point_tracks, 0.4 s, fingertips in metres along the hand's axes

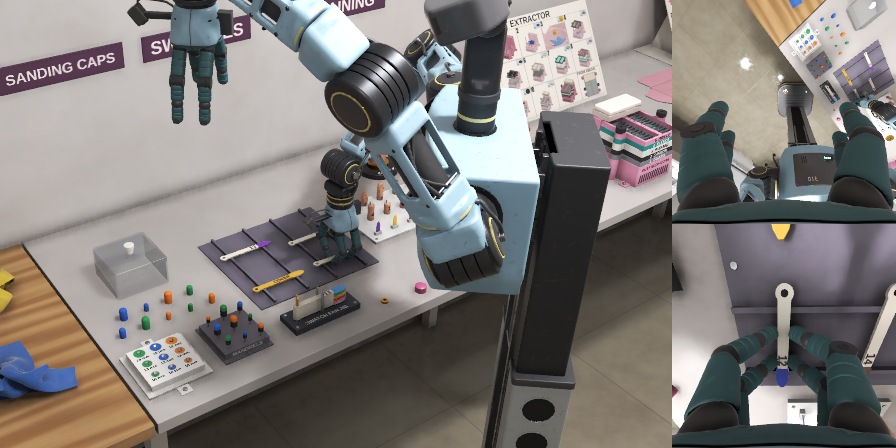R 5 67 2000, -3 84 55, -59 -46 67, 8, tips 19 -13 130, 19 12 130, -19 10 131, -19 -14 131. L -190 -183 1264, -3 84 55, 8 -54 84, 112, tips 19 66 131, 19 -66 131, -19 -66 131, -19 66 131. Base. Camera 1168, 3 -84 -55
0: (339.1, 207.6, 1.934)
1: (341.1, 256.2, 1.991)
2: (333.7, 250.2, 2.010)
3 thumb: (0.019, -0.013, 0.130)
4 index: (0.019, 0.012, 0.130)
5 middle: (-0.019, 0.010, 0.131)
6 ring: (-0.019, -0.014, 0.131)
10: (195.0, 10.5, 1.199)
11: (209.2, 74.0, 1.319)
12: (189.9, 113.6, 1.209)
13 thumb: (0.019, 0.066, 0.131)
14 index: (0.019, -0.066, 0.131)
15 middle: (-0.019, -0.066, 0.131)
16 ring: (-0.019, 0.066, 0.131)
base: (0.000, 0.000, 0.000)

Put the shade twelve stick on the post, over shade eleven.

0: (336.0, 200.9, 1.885)
1: (337.4, 250.1, 1.944)
2: (332.0, 245.7, 1.957)
3 thumb: (0.019, -0.003, 0.127)
4 index: (0.019, -0.002, 0.124)
5 middle: (-0.019, -0.005, 0.123)
6 ring: (-0.019, 0.000, 0.124)
10: (195.1, 10.5, 1.199)
11: (209.2, 74.0, 1.319)
12: (189.9, 113.6, 1.209)
